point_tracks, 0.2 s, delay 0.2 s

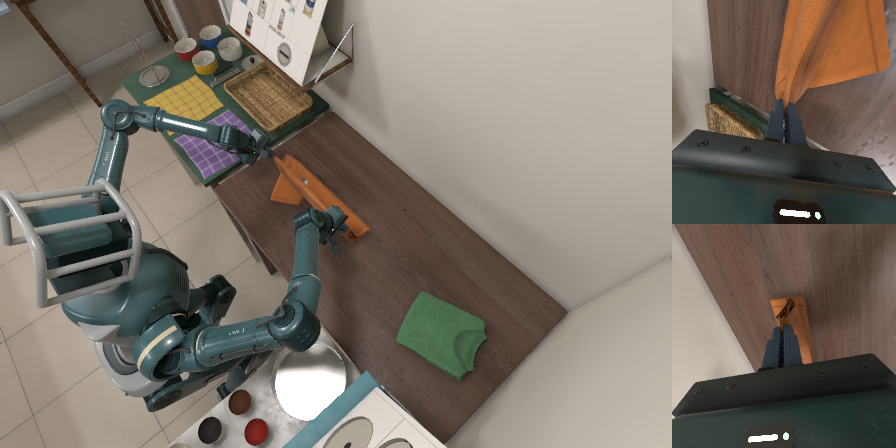R 22 12 1167, 45 9 89, -63 74 24, 3. L -225 -242 1318, 45 9 89, -62 75 24, 4. Base. Camera 1143, -5 -48 -88
0: (323.5, 223.2, 1.061)
1: (344.5, 224.0, 1.165)
2: (339.7, 229.6, 1.170)
10: (247.8, 144.1, 1.212)
11: (268.4, 156.2, 1.321)
12: (272.5, 150.7, 1.315)
base: (0.000, 0.000, 0.000)

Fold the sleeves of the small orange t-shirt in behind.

0: (319.4, 228.4, 1.069)
1: (341.0, 228.6, 1.171)
2: (337.0, 233.3, 1.177)
10: (245.0, 149.1, 1.219)
11: (266.0, 160.5, 1.328)
12: (270.3, 154.4, 1.322)
